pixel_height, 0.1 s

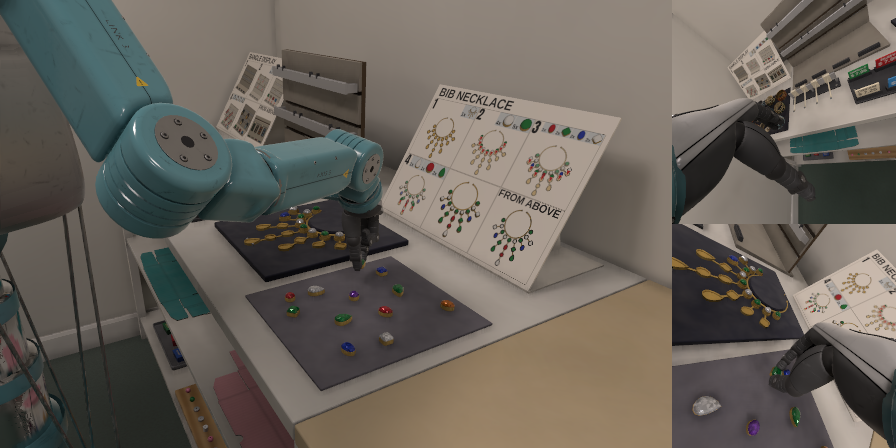R 41 380 761, 0 100 0, 35 0 94, 4, tips 15 32 124, 16 59 126, 7 44 70. L -602 179 1128, 0 100 0, -51 0 -86, 96, tips 15 12 123, 21 -106 124, 4 -106 125. Base. Camera 418, 0 39 92, 100 0 0

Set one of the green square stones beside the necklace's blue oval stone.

R341239051500498500496t501506498i501494498m500500497 L053095238 B500500500
